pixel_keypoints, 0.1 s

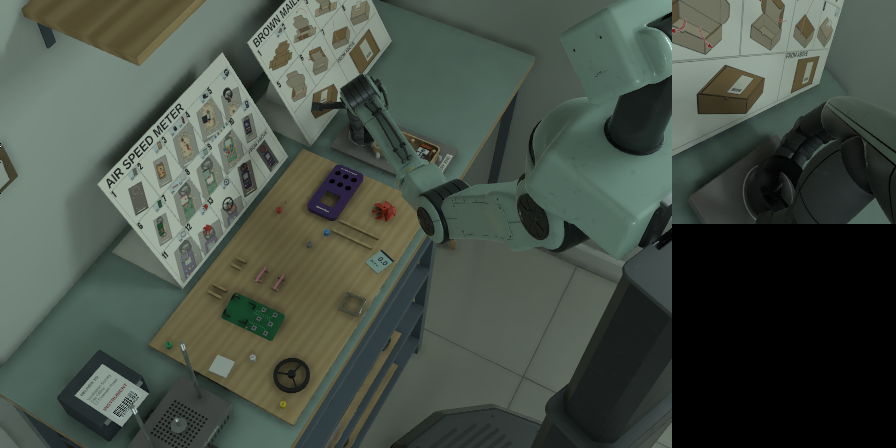R 63 -232 1975, 5 58 81, 16 -81 57, 58, tips 20 16 148, 30 93 150, 8 93 149, -13 52 67. Base. Camera 2288, -1 -59 -81

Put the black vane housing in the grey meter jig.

R524300501524368503528339499t500513499i499494499m500494500r500500500 B500500500
